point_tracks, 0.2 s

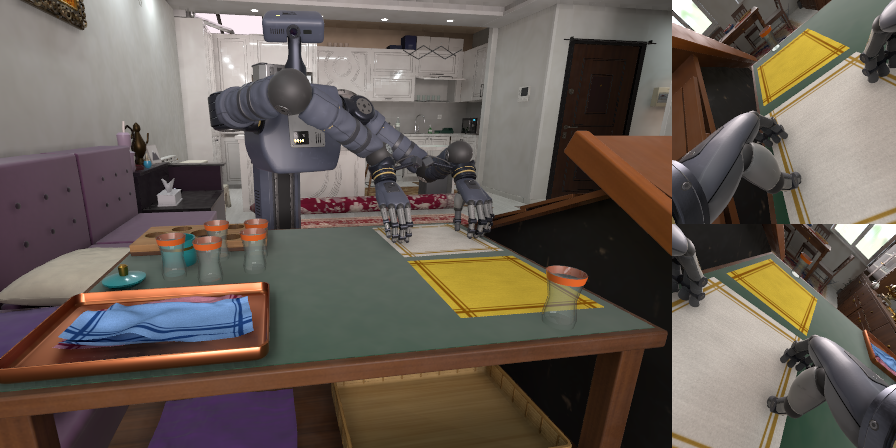R 163 25 953, 6 97 25, 20 23 -95, 56, tips 15 11 124, 21 82 125, 4 83 125, -13 83 122, -27 85 109. L 343 15 990, -6 97 22, -20 -23 95, 57, tips 15 -11 125, 21 -82 126, 4 -83 125, -13 -83 122, -28 -85 109. Base. Camera 286, 0 -97 -26
0: (397.6, 186.2, 0.923)
1: (393.2, 228.9, 0.989)
2: (404.0, 236.6, 0.917)
3: (0.015, 0.011, 0.124)
4: (0.021, 0.082, 0.125)
5: (0.004, 0.083, 0.125)
6: (-0.013, 0.083, 0.122)
7: (-0.027, 0.085, 0.109)
10: (469.9, 183.8, 0.963)
11: (456.3, 225.3, 1.026)
12: (471.7, 232.3, 0.953)
13: (0.015, -0.011, 0.125)
14: (0.021, -0.082, 0.126)
15: (0.004, -0.083, 0.125)
16: (-0.013, -0.083, 0.122)
17: (-0.028, -0.085, 0.109)
base: (0.000, 0.000, 0.000)

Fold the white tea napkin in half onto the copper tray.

0: (397.3, 186.2, 0.924)
1: (392.9, 228.9, 0.990)
2: (403.7, 236.5, 0.918)
3: (0.015, 0.012, 0.124)
6: (-0.013, 0.084, 0.122)
10: (469.9, 184.0, 0.963)
11: (456.3, 225.4, 1.026)
12: (471.8, 232.6, 0.953)
16: (-0.013, -0.084, 0.122)
